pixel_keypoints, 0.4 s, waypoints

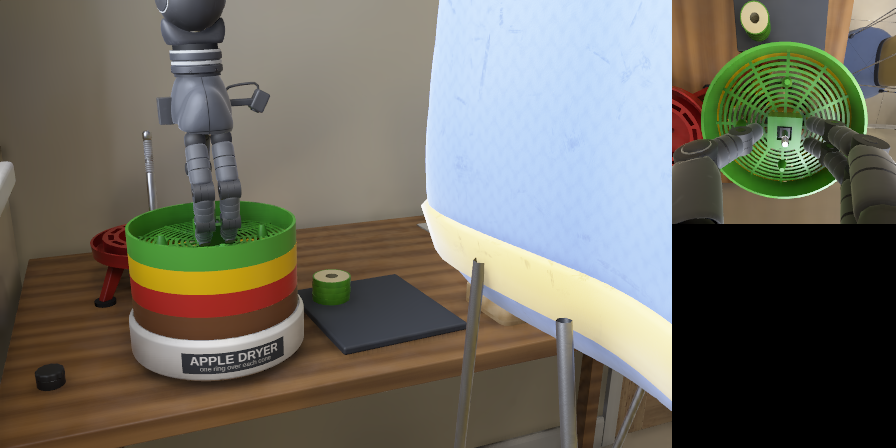R -158 -7 812, 3 96 29, 35 27 -90, 54, tips 0 -39 176, 15 38 178, -15 38 178. Base. Camera 400, 0 -96 -28

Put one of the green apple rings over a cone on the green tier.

R392281501393416503406435499t500499500i500501500
